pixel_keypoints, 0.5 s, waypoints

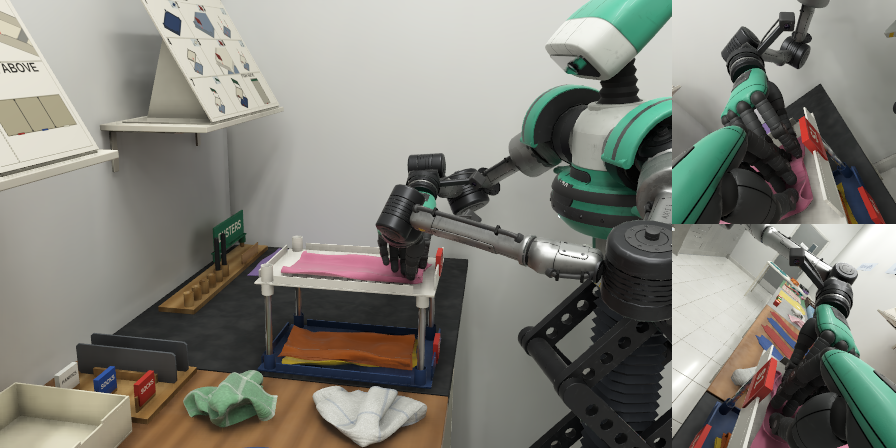R 152 67 1214, -10 99 -9, -23 -11 -97, 3, tips 15 39 124, 21 58 126, 4 57 125, -12 57 121, -28 60 109. L 129 82 1159, 5 82 58, -10 58 -81, 2, tips 15 -40 124, 21 -57 125, 4 -57 125, -13 -58 122, -27 -60 109. Base. Camera 556, 0 -97 -25

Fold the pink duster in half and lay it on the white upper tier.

R586460499582559505580558496t499492501i500500500m499507502r500503501l500500500 L575488507574584501575565510t499509502i500500500m500492502r500500500l500500500 B500500500
